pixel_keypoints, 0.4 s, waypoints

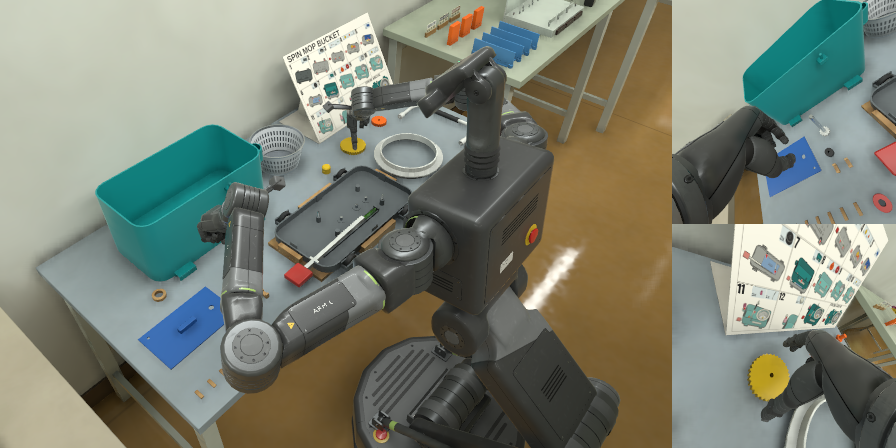R 56 -289 1838, 0 71 71, -7 -71 70, 96, tips 15 -12 123, 24 105 124, 6 106 125, -10 40 66, -22 39 60. L -239 43 1261, 0 70 71, 76 46 -46, 8, tips 15 -31 124, 15 -64 126, 7 -44 74, -10 -40 66, -21 -39 59. Base. Camera 1848, 0 -71 -71

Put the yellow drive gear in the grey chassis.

R517323503t500505501i500492501m500495500r500500501l500500500 L386469501399532499389521502t500500500i500501500m500500500r500500500l500500500
